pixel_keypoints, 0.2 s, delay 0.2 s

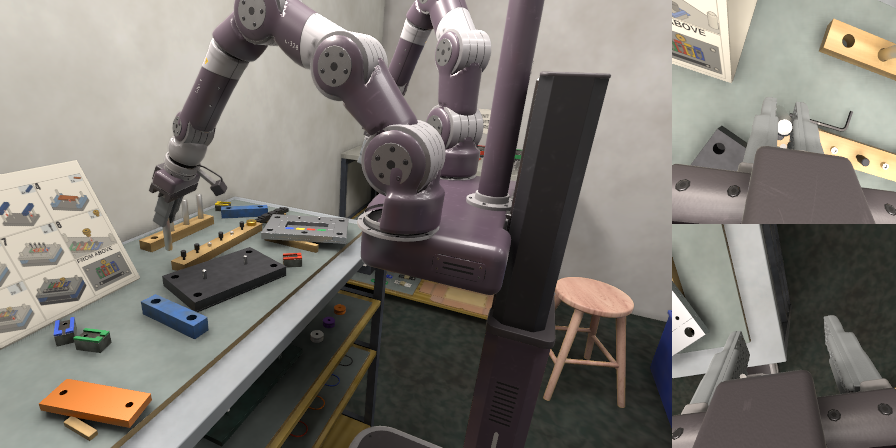R 98 -201 1250, -30 84 46, 43 -31 85, 70. L -378 -14 902, -45 77 45, 29 -35 89, 15. Base. Camera 462, 3 -93 -36

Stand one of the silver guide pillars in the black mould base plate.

R544345500 L356438428344506431335513436
